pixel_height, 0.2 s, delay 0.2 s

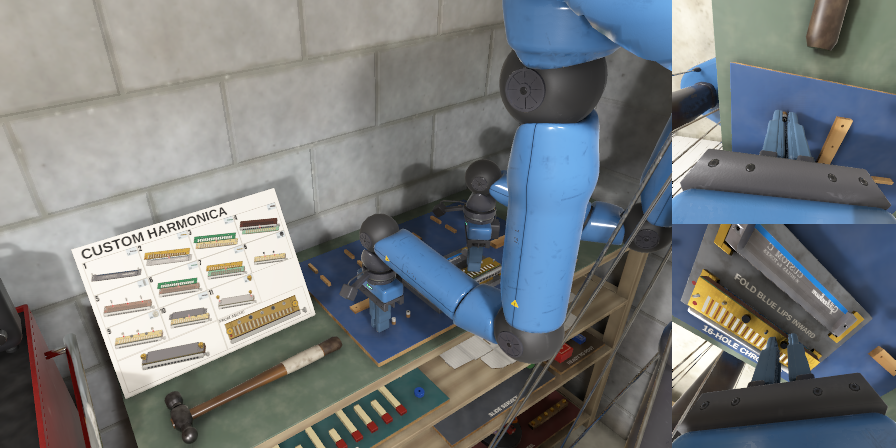R 291 694 962, 0 100 0, 16 0 99, 16. L 59 724 804, 0 100 0, -53 0 85, 7. Base. Camera 757, -2 51 86, 100 5 0

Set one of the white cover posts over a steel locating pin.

R475255082500492500531 L379322033500500500498 B500500500
